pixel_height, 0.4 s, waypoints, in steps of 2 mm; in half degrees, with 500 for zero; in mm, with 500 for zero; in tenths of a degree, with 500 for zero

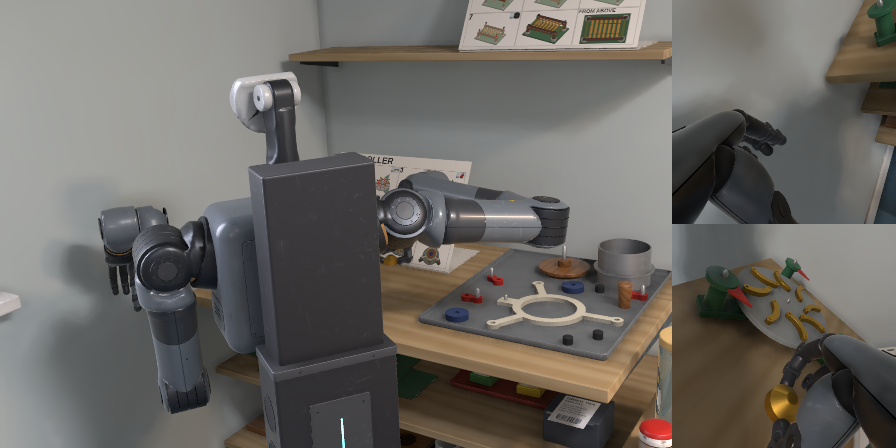R 93 652 1826, 0 100 -3, -86 2 51, 16, tips 17 24 108, 26 68 109, 6 45 64, -13 42 57. L -487 622 1628, 0 100 0, 35 0 -94, 96, tips 17 13 122, 29 -106 123, 6 -107 125, -18 -107 121. Base. Camera 1530, -2 29 96, 100 7 0

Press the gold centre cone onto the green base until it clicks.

R333259440501513500485t501506498i499493497m500500500r500500500 L133296454500500500500 B500500500
